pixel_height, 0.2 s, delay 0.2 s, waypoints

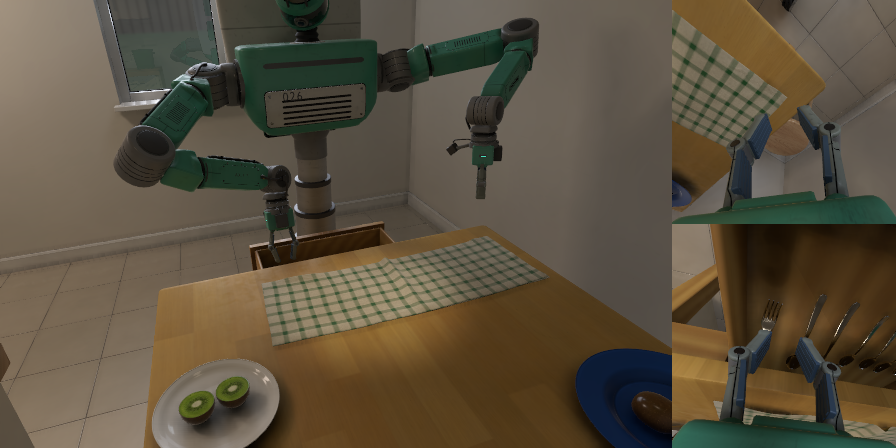R -165 585 1013, 9 96 -27, 95 0 31, 31. L 377 437 1069, 3 100 -8, 31 7 95, 33. Base. Camera 675, -2 44 90, 100 4 0

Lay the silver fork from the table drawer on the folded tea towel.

R283264075500499500487 B500500500
